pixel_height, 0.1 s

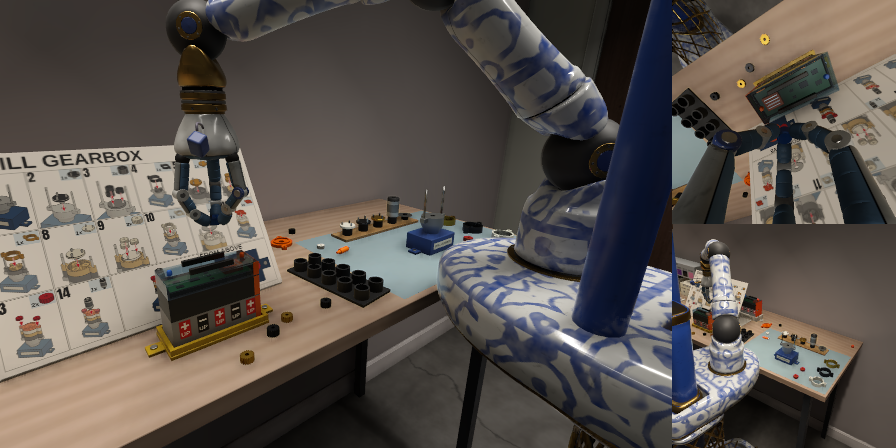R -182 156 520, 1 100 1, -95 0 30, 13, tips 0 -14 145, 13 8 146, -13 8 146. Base. Camera 332, 1 30 95, 100 -2 0

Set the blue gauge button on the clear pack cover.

R184226171500500501487t500507497i490495495m511495495 B500500500
